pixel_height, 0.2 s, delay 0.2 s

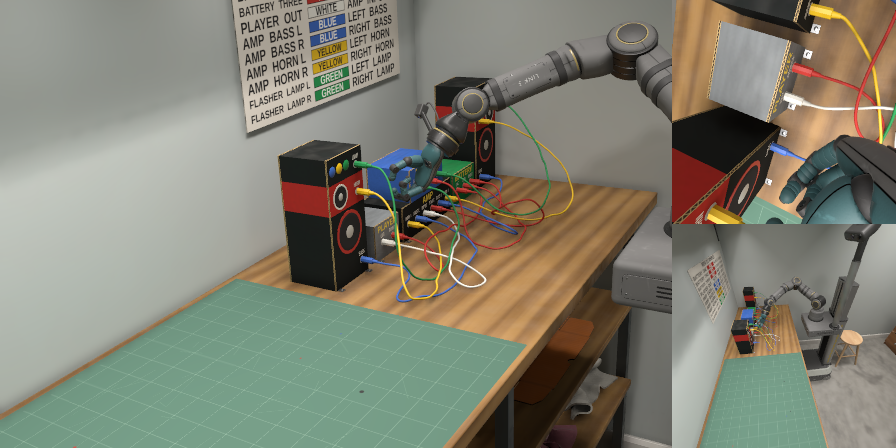R 67 486 1465, -90 16 -41, 10 98 15, 7, tips 14 25 91, 15 53 91, 5 37 63. Base. Camera 664, -3 35 93, 100 7 0

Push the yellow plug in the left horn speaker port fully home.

R385187176500501500501t500500500i499501501m500501500 B500500500
